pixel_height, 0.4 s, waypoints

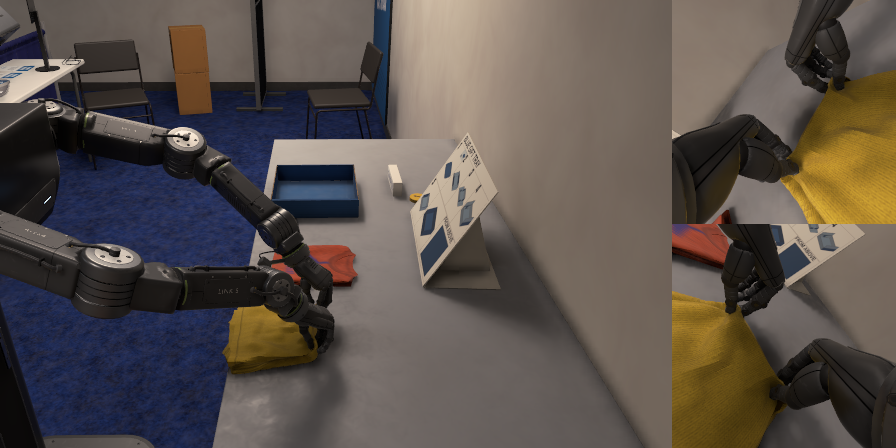R -38 777 955, 0 100 -1, 89 1 45, 1, tips 14 31 105, 18 45 106, 8 45 106, -11 38 102, -23 40 92. L -41 776 1078, 0 100 0, -92 0 40, 0, tips 15 -32 105, 19 -45 106, 7 -44 106, -10 -38 102, -23 -40 92. Base. Camera 808, 0 46 89, 100 -1 0

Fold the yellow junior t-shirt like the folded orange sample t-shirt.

R322342031500500500499t505539475i498477488m496488493r500500500l500500500 L321307032500500500500t504459475i496525487m496511494r500500501l500500500 B500500500
